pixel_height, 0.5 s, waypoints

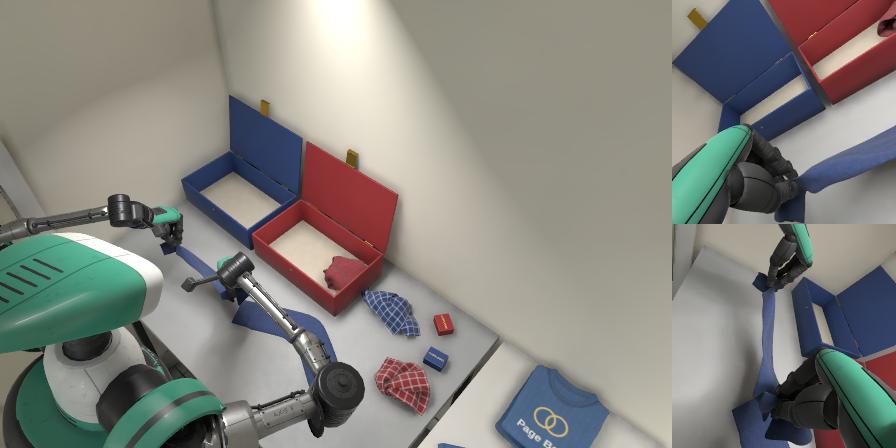R -271 1058 776, 0 100 -1, -35 1 94, 0, tips 15 40 126, 23 52 126, 4 52 126, -13 47 122, -28 49 109. L -450 1059 944, -1 100 0, -55 0 -83, 0, tips 16 -37 125, 22 -51 126, 4 -49 127, -12 -47 122, -28 -48 109. Base. Camera 1205, -1 73 69, 100 1 0

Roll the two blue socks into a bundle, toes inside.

R259295150500501500501t503530488i496482493m501491495r500500500l500501500 L198245150500500499500t501478492i498512495m501506497r500500500l500500500 B500500500
